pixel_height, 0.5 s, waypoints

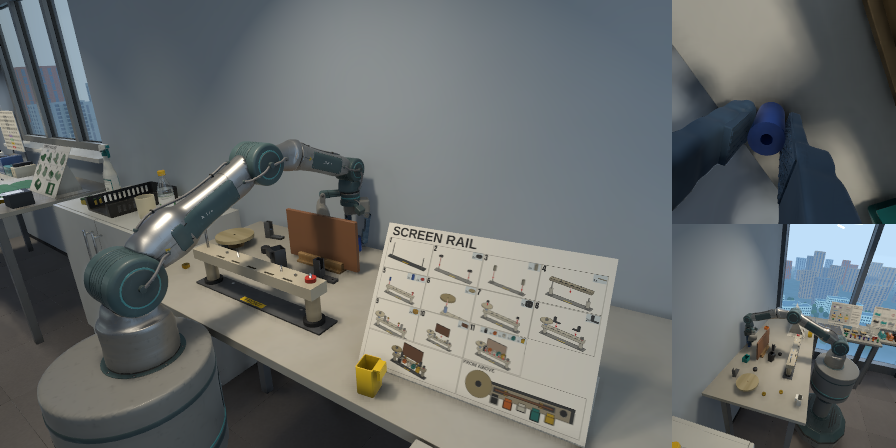R 20 554 1362, 0 100 0, -100 0 -9, 27. Base. Camera 588, -2 34 94, 100 7 0

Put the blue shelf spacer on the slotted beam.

R327199193500459500490 B500500500
